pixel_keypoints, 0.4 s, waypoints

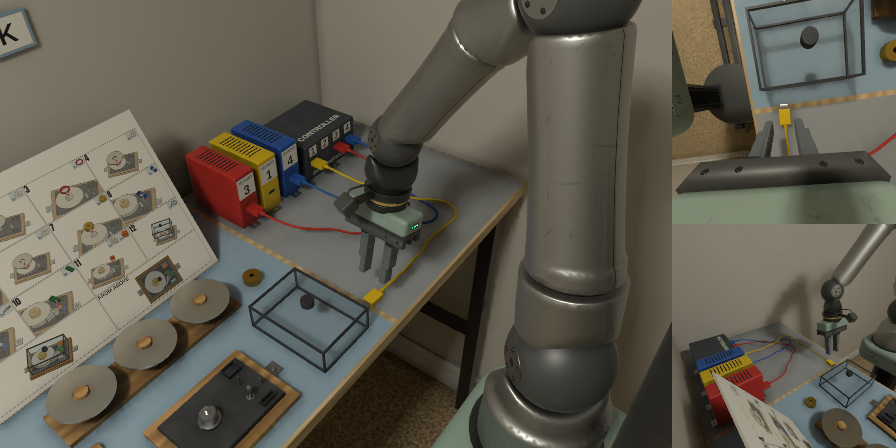R 63 72 936, -9 85 51, -74 -40 54, 30. Base. Camera 725, -5 -77 -64

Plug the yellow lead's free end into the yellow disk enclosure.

R548508536550611534526590533 B500500500
